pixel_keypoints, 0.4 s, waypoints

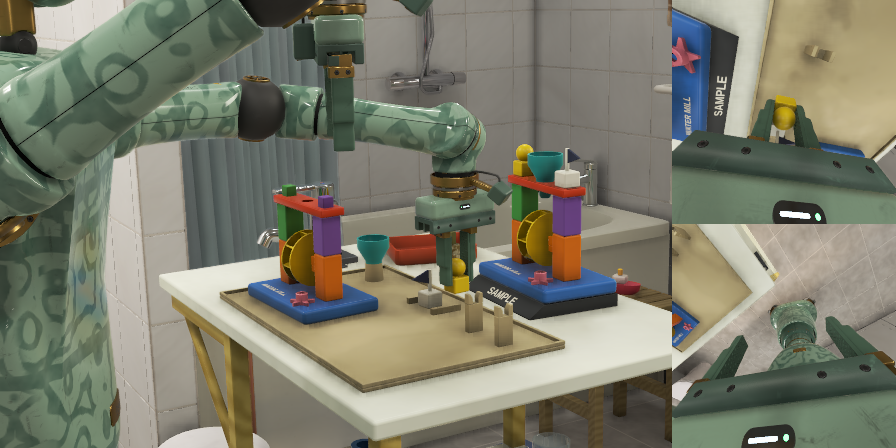R 4 -97 1137, 4 98 21, 6 21 -98, 110. L 177 75 1590, 4 98 22, -87 15 -48, 27. Base. Camera 485, -4 -98 -21

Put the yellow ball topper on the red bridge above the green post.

R499188500499350500507373500 L543357527540476530550473522 B500500500
